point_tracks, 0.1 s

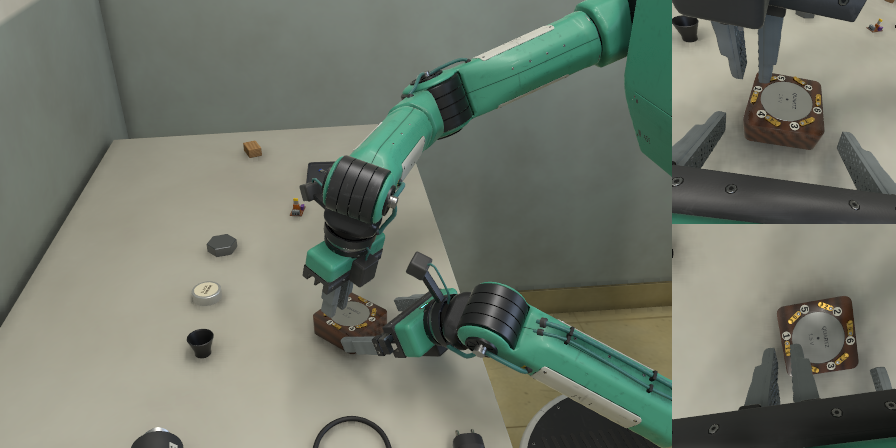R -2 114 976, -14 75 64, 68 -40 62, 14. L 61 145 990, -63 13 77, 68 -40 62, 110. Camera 672, -5 -86 -50
0: (346.7, 241.0, 0.899)
1: (325.8, 308.0, 0.966)
2: (341.6, 297.0, 0.987)
10: (437.9, 320.6, 0.898)
11: (404.1, 301.6, 1.031)
12: (347.1, 345.3, 0.950)

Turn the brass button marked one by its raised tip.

0: (348.5, 250.1, 0.910)
1: (326.9, 315.7, 0.976)
2: (342.6, 304.8, 0.997)
10: (429.4, 329.3, 0.917)
11: (395.7, 305.9, 1.048)
12: (339.3, 349.6, 0.967)
